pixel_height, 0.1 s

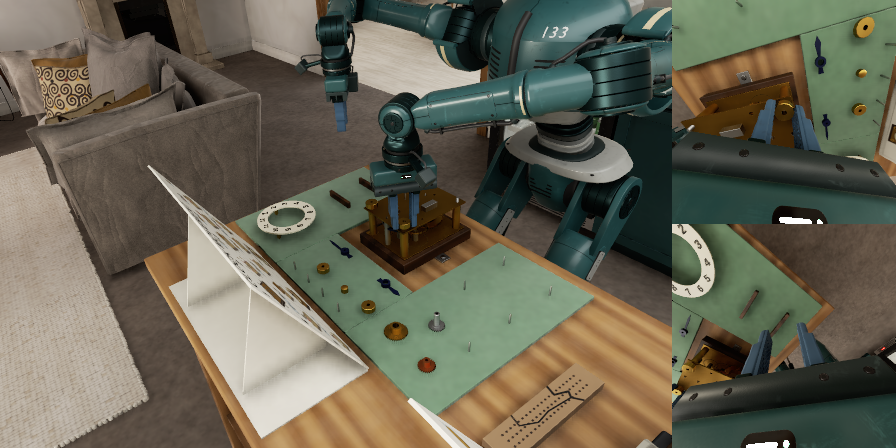R -31 451 1091, 0 100 1, 10 -1 99, 34. L 76 520 759, 0 100 0, -99 0 -12, 24. Base. Camera 621, -6 56 83, 99 10 0

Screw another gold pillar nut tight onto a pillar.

R341121170 L403221099500555500476 B500500500
